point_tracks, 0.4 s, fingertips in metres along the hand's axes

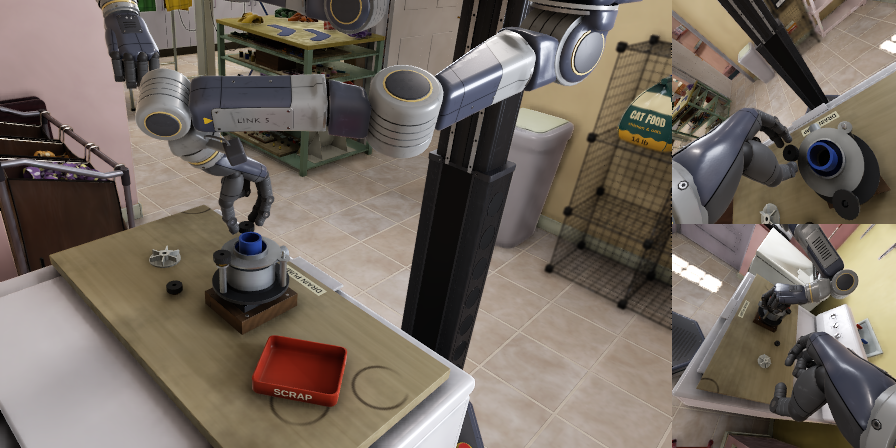R -333 -224 941, -7 87 49, 53 45 -72, 16, tips 17 25 107, 17 68 108, 6 43 74, -10 40 66, -22 39 60. L -144 -5 841, -7 86 51, -66 34 -67, 28, tips 15 -25 125, 24 -68 125, 7 -69 125, -10 -41 66, -21 -39 59. Base. Camera 567, 7 -87 -49
0: (138.9, 24.9, 0.881)
1: (143.8, 93.4, 0.953)
2: (149.4, 99.0, 0.928)
3 thumb: (0.017, 0.025, 0.107)
4 index: (0.017, 0.068, 0.108)
5 middle: (0.006, 0.043, 0.074)
6 ring: (-0.010, 0.040, 0.066)
7 little: (-0.022, 0.039, 0.060)
10: (243.0, 149.2, 0.781)
11: (232.3, 225.0, 0.825)
12: (255.8, 214.6, 0.858)
13 thumb: (0.015, -0.025, 0.125)
14 index: (0.024, -0.068, 0.125)
15 middle: (0.007, -0.069, 0.125)
16 ring: (-0.010, -0.041, 0.066)
17 little: (-0.021, -0.039, 0.059)
base: (0.000, 0.000, 0.000)

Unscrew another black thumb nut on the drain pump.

0: (139.6, 24.9, 0.880)
1: (144.4, 93.5, 0.952)
2: (150.0, 99.2, 0.926)
5 middle: (0.006, 0.043, 0.075)
6 ring: (-0.011, 0.040, 0.066)
7 little: (-0.021, 0.039, 0.060)
10: (243.5, 150.4, 0.780)
11: (233.3, 226.2, 0.824)
12: (255.9, 216.7, 0.855)
13 thumb: (0.015, -0.028, 0.125)
14 index: (0.024, -0.066, 0.125)
15 middle: (0.007, -0.066, 0.125)
16 ring: (-0.010, -0.041, 0.065)
